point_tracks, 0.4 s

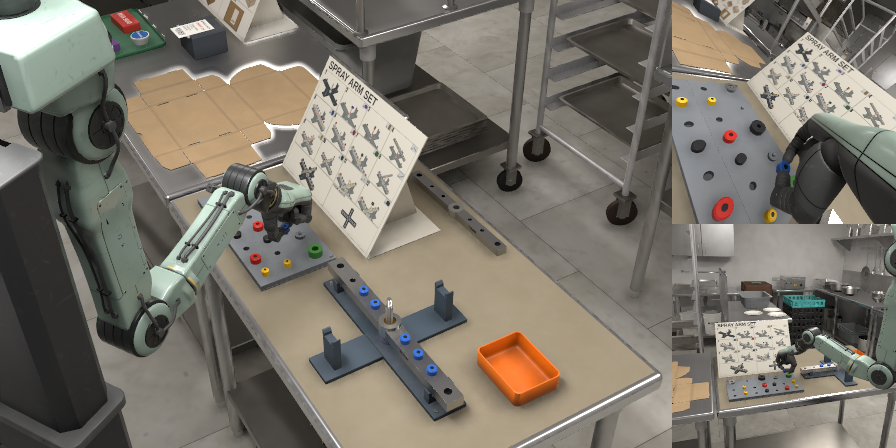R -104 15 1907, 8 74 67, 54 -60 59, 5, tips 22 39 128, 24 72 130, 8 54 76, -13 52 68. Base. Camera 1265, -4 -78 -62
0: (279.9, 187.4, 1.826)
1: (283.2, 233.8, 1.899)
2: (289.9, 226.7, 1.914)
3: (0.022, 0.039, 0.128)
4: (0.024, 0.072, 0.130)
5: (0.008, 0.054, 0.076)
6: (-0.013, 0.052, 0.068)
base: (0.000, 0.000, 0.000)

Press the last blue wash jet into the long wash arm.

0: (312.6, 206.7, 1.768)
1: (315.8, 253.1, 1.842)
2: (321.2, 247.2, 1.854)
3: (0.024, 0.051, 0.122)
4: (0.026, 0.060, 0.124)
6: (-0.013, 0.051, 0.068)
